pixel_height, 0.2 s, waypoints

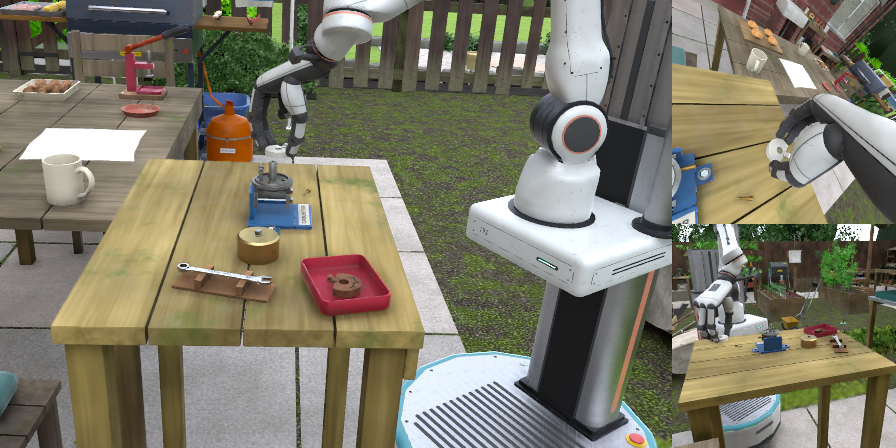R -90 397 1281, -1 100 2, -77 -2 64, 44, tips 21 33 176, 34 98 178, 9 98 179, -15 61 79, -31 59 73. Base. Camera 477, 2 40 91, 100 -6 0

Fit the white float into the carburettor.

R278140089499474500485t501509499i499496499m500496498r500501500l501500500 B500500500
